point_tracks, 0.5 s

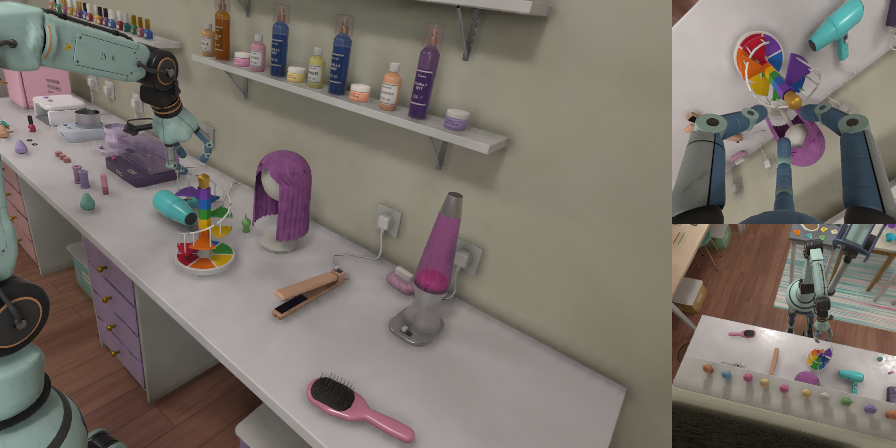R -344 -150 1011, 1 58 82, 28 -79 55, 44, tips 0 -30 146, 26 15 146, -26 15 146. Base. Camera 693, 12 -88 -46
0: (172.2, 119.5, 0.913)
1: (181.9, 168.8, 0.993)
2: (194.7, 149.5, 1.029)
3: (0.000, -0.030, 0.146)
4: (0.026, 0.015, 0.146)
5: (-0.026, 0.015, 0.146)
base: (0.000, 0.000, 0.000)

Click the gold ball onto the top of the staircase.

done
